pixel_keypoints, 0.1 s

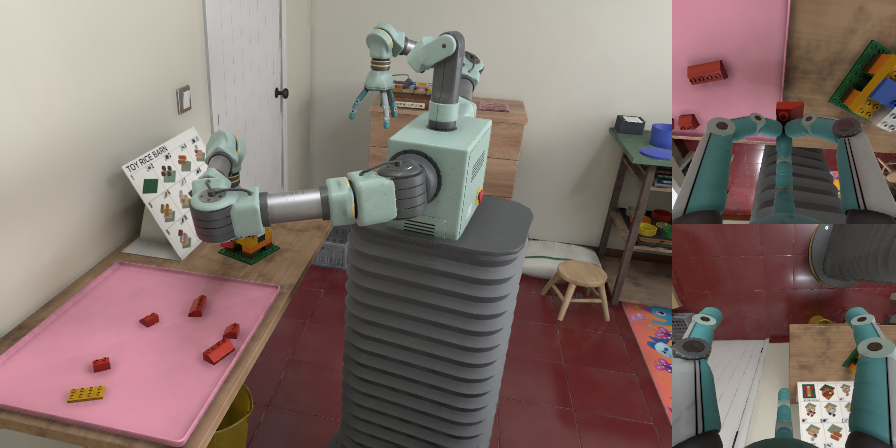R 131 -335 1775, -3 90 43, -70 29 -65, 142, tips 0 -82 147, 71 41 147, -71 41 147. L -267 39 1429, -3 91 42, -37 -40 84, 4, tips 0 10 132, 10 -6 132, -7 -4 132. Base. Camera 777, 3 -91 -42

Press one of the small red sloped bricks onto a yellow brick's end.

R542283500556334500523347500 L403444536406505533406509538t500495496i492504495m506503495 B500500500
